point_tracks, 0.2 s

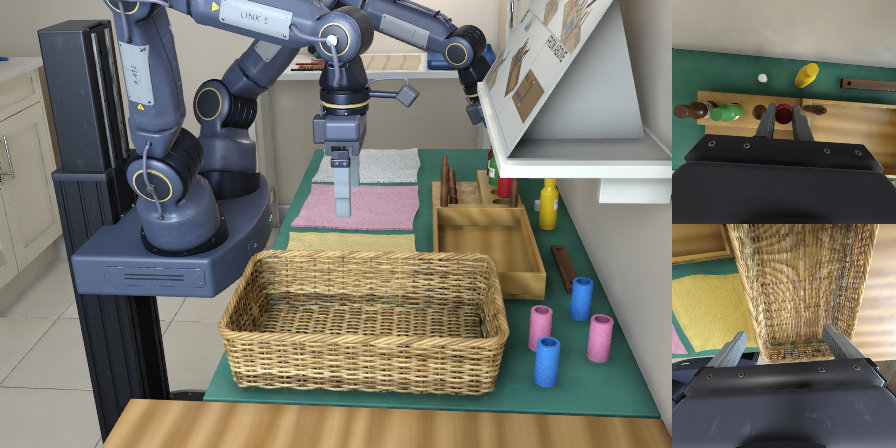R 18 -45 1090, 3 92 39, -12 39 -91, 110. L 346 -151 1511, 45 84 30, -12 39 -91, 22. Base. Camera 611, -4 -92 -39
0: (344.8, 110.1, 1.043)
1: (351.9, 176.6, 1.149)
2: (341.9, 208.5, 1.030)
10: (484.6, 93.9, 1.475)
11: (509.3, 150.6, 1.492)
12: (507.4, 144.3, 1.530)
base: (0.000, 0.000, 0.000)

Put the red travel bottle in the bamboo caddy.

0: (345.2, 110.2, 1.043)
1: (352.2, 176.7, 1.149)
2: (342.3, 208.5, 1.030)
10: (480.7, 96.3, 1.475)
11: (504.9, 152.8, 1.493)
12: (503.5, 147.4, 1.526)
